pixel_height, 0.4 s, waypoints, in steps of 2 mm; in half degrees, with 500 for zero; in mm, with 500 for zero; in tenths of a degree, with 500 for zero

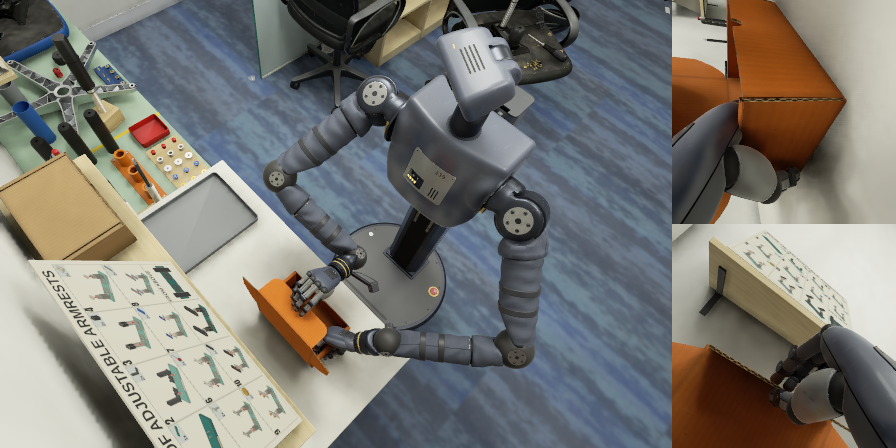R -8 1059 285, -66 33 -68, -23 -94 -23, 3, tips 15 38 124, 22 55 125, 3 56 125, -12 54 121, -28 55 110. L 57 1253 211, -48 76 -44, 71 4 -70, 6, tips 15 -35 124, 21 -56 125, 4 -57 124, -13 -57 122, -28 -58 110. Base. Camera 2015, 7 89 45, 100 -7 0

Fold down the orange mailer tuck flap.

R297313461514501487514t500491500i500510499m500510499r500511500l500513500 L323353377498500501494t501492498i500502499m500503499r500503499l499501500
